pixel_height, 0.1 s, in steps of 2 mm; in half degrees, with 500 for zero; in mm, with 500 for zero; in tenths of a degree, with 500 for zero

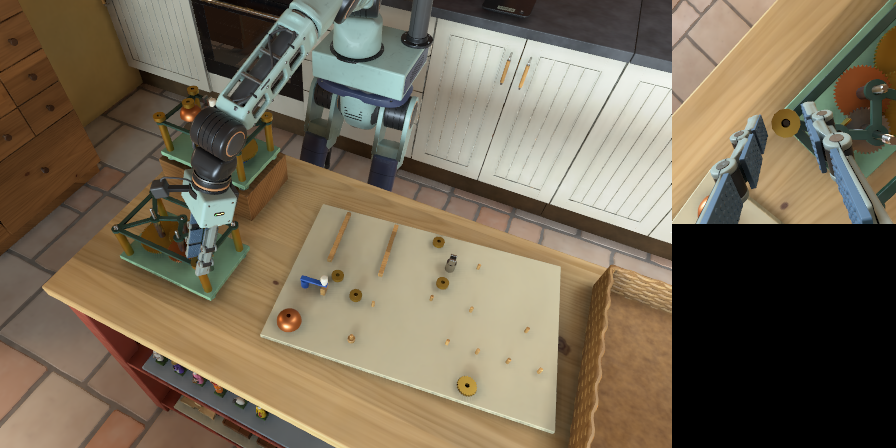R -260 740 520, -29 94 -19, -54 0 84, 38. Base. Camera 1703, 1 77 63, 100 -1 0

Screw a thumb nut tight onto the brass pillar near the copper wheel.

R196255481500448500500 B500500500
